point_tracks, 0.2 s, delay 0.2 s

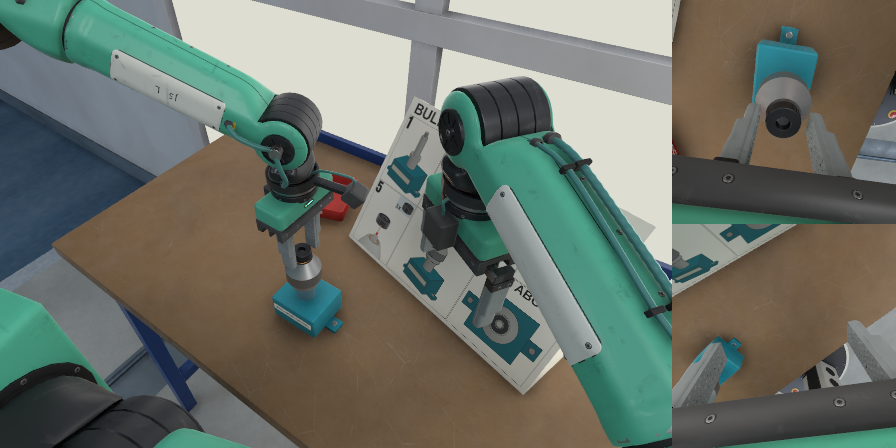R 141 62 530, 3 71 70, 35 65 -68, 110. L -53 39 677, 2 72 70, -61 56 -56, 42. Base. Camera 1480, -2 -71 -70
0: (472.7, 199.7, 0.446)
1: (426.8, 238.7, 0.574)
2: (485.2, 319.0, 0.486)
10: (293.3, 187.4, 0.593)
11: (286.4, 261.2, 0.659)
12: (313.1, 236.7, 0.694)
base: (0.000, 0.000, 0.000)

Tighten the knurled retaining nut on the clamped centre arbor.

0: (472.8, 199.5, 0.446)
1: (426.8, 238.6, 0.574)
2: (485.1, 318.8, 0.486)
10: (292.6, 188.0, 0.593)
11: (295.4, 252.7, 0.672)
12: (304.1, 244.8, 0.683)
